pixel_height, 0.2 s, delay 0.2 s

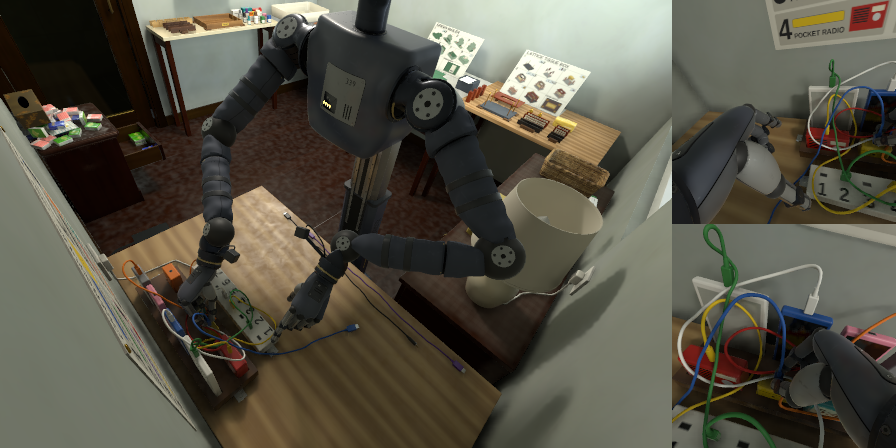R -233 775 377, 28 89 -37, -75 -4 -66, 0, tips 17 37 124, 18 55 126, 7 45 62, -11 43 56, -22 42 51. L -39 693 352, -49 87 -5, 20 17 96, 71, tips 15 12 123, 15 -104 124, 6 -44 74, -10 -41 66, -21 -39 59. Base. Camera 856, 9 72 69, 99 -12 0

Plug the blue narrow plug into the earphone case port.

R206319078501500500509t498490500i498511500m500498510r501498507l501497506 L300316149504488487472t500479494i500518496m500500500r500500500l500500500 B500500500
